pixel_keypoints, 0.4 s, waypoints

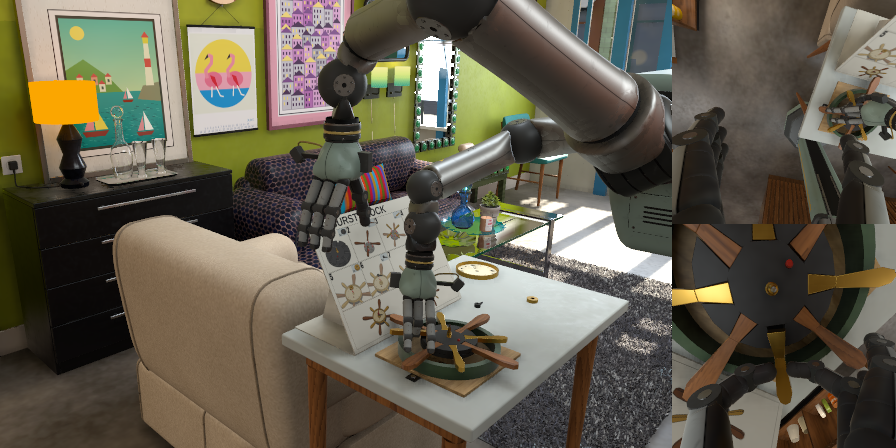R 163 234 1250, -7 99 13, 1 14 -99, 9, tips 0 -17 129, 23 91 138, 0 10 131, -23 91 138. L 9 7 977, -1 96 29, 56 -23 79, 126, tips 0 76 145, 23 -74 147, 0 -74 147, -23 -74 147. Base. Camera 640, 1 -96 -29

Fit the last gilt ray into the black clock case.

R580585502574665497576669504t500502499i500501500m500496498r500500500 L505398500 B500500500
